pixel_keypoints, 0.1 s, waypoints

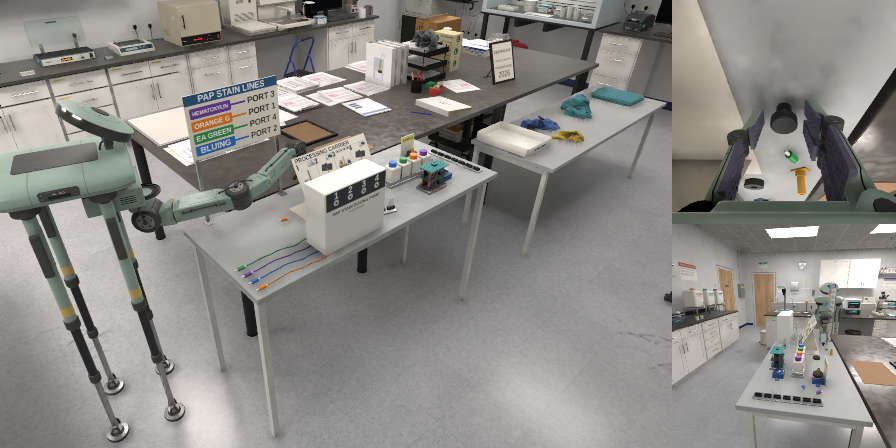R -108 -181 2282, 29 64 72, -66 -41 63, 46. Base. Camera 2023, -1 -83 -55

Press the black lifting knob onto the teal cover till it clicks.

R468415500478444506475441494 B500500500
